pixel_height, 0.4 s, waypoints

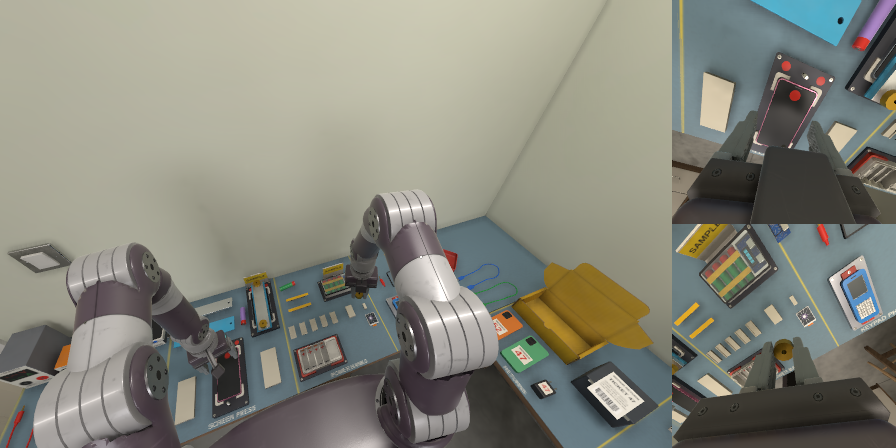R 77 719 421, 0 100 -1, 100 0 -7, 26. L -350 809 246, -1 100 0, 85 1 52, 73. Base. Camera 884, 0 69 72, 100 0 0

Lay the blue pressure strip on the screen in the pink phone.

R358292166500500500494 L209337077500413499500 B500500500
